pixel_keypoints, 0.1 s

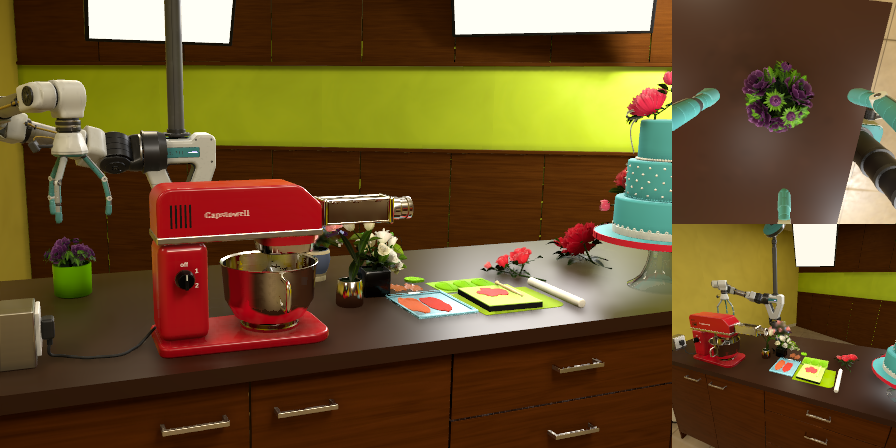R -659 -27 1798, 0 99 17, 6 -17 98, 153, tips 0 -83 199, 71 42 200, -71 42 200. Base. Camera 495, 1 -99 -17

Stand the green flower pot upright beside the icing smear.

R243387514231464513260450515t500500500i500500500m500500500 B500500500
